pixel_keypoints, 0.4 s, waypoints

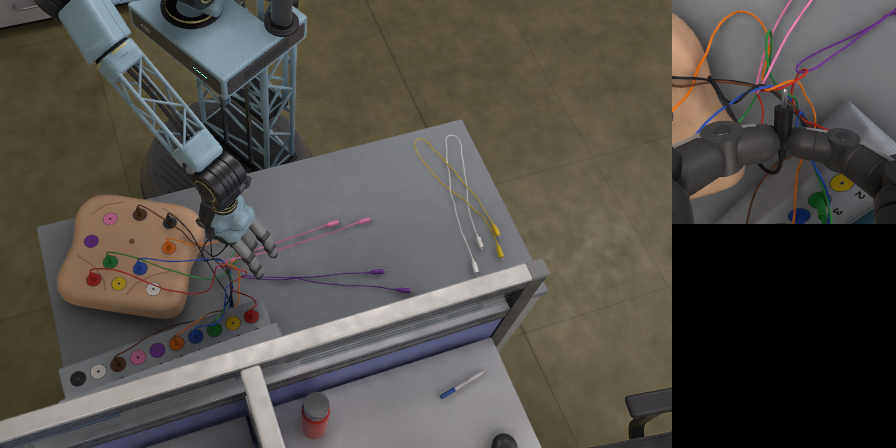R -243 43 1804, -5 48 87, 87 45 -20, 4, tips 0 -15 157, 30 96 175, 0 12 160, -30 96 176. Base. Camera 1811, 6 -48 -88

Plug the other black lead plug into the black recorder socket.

R349545471351584470359585472t500510495i500499501m500482489r500499501 B500500500
